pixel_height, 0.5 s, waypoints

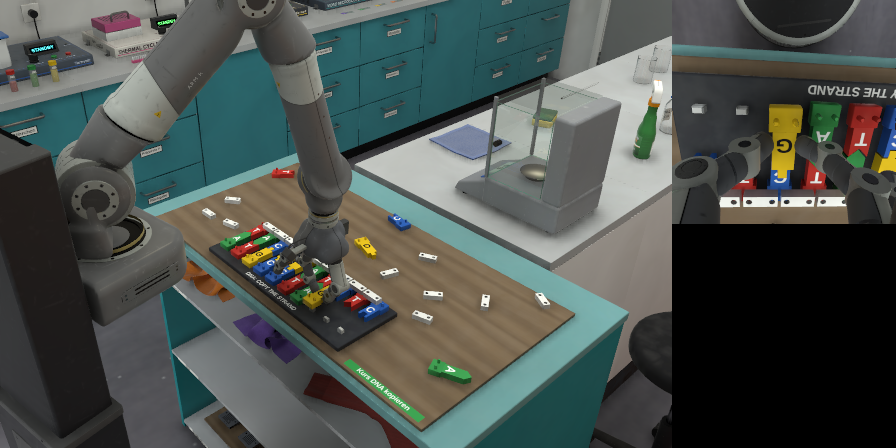R -33 878 1153, -4 100 4, -66 -6 75, 20, tips 0 -22 176, 30 110 168, 0 21 178, -30 110 168. Base. Camera 945, 0 53 85, 100 0 0

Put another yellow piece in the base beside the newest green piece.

R320291061500500500486t500503498i500501500m500494498r500500500 B500500500
